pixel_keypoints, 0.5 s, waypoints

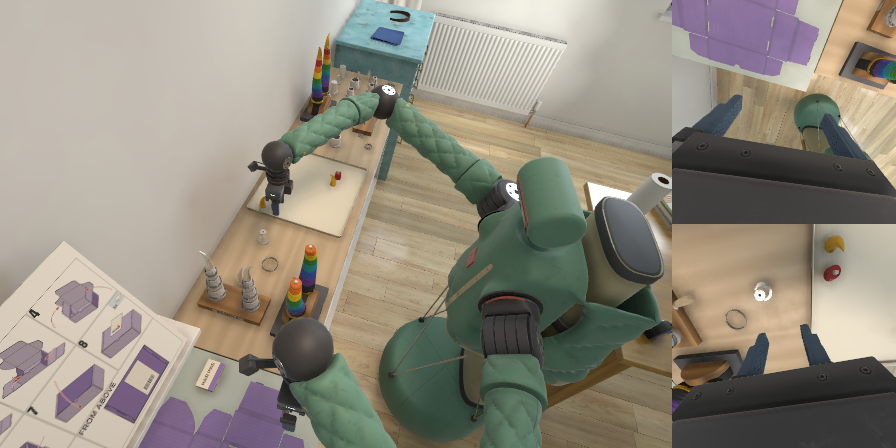R -187 -59 1252, -10 64 77, 18 -75 64, 45. L -68 311 715, -10 63 77, 23 -74 63, 110. Base. Camera 1102, 10 -63 -77

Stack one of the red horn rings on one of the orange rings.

R437425619432468614444453607 L465715500
